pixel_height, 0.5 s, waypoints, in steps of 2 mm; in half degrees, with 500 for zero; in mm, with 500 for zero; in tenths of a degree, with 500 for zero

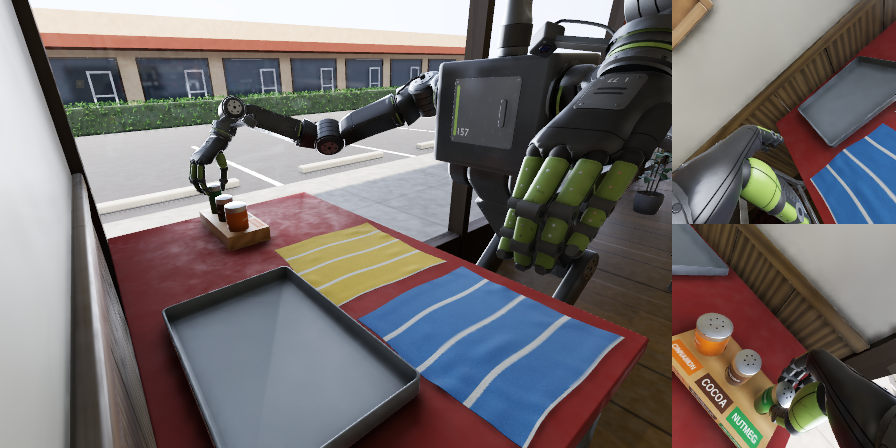R -342 254 895, 0 100 0, -63 0 -78, 29, tips 16 25 124, 21 69 125, 4 69 126, -12 64 122, -28 66 109. L 196 136 289, 0 100 0, 85 0 52, 96, tips 15 12 123, 21 -106 124, 4 -106 125, -13 -107 122, -28 -104 102. Base. Camera 1158, -1 38 92, 100 4 0

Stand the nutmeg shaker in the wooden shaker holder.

R214192446500500500485t500518495i499490498m500493498l500501500 L551231511500500500500 B500500500
